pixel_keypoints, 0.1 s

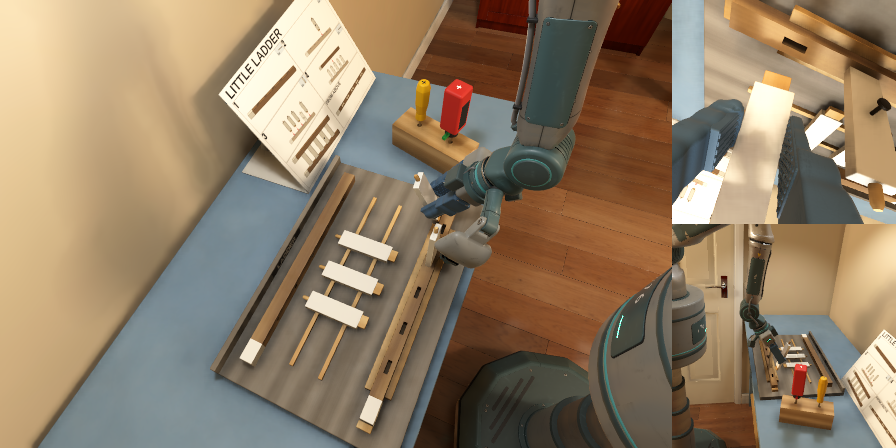R 179 -28 779, -38 27 89, -33 86 -40, 33. Base. Camera 800, -11 -51 -85

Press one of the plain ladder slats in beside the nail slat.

R654456503604468493599493499
